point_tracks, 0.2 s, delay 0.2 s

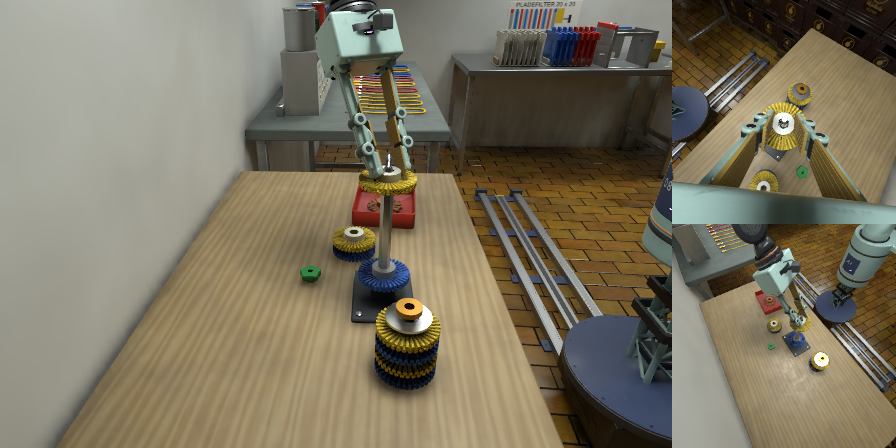R 86 -108 746, 24 97 -1, -90 22 -37, 40. Camera 561, -2 -87 -49
0: (369.1, 89.9, 0.747)
1: (401.2, 156.0, 0.757)
2: (370.9, 161.9, 0.735)

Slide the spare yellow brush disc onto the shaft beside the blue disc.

0: (368.9, 104.8, 0.759)
1: (397.4, 170.2, 0.767)
2: (374.0, 175.2, 0.750)
